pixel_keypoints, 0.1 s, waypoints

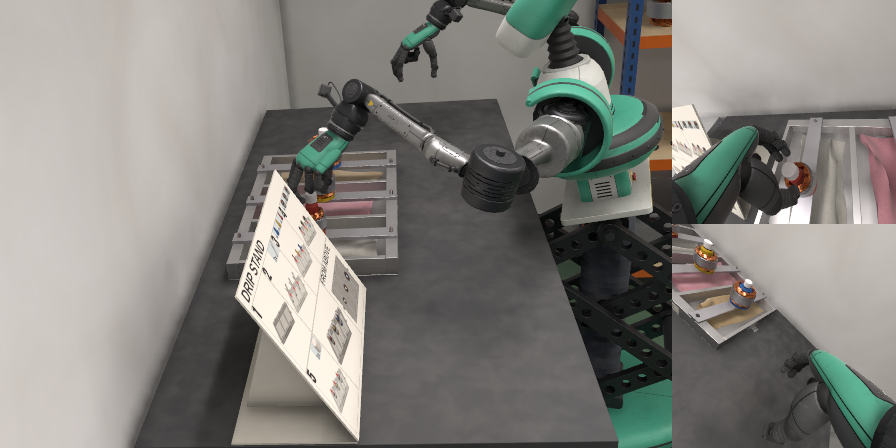R 216 -399 2148, 7 88 47, -99 11 -6, 75, tips 15 2 125, 24 92 126, 7 92 125, -10 40 66, -21 39 59. L -50 -65 1638, -3 81 59, 82 -32 47, 42, tips 15 -18 124, 24 -75 125, 7 -75 125, -10 -40 66, -22 -39 60. Base. Camera 845, -7 -88 -46

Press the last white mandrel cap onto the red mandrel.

R578209500598273500560279500t500500500i500501500m499502500r500500500l500500500 L474369498488438499460453497t500501500i500500500m500499500r500500499l500500499 B500500500
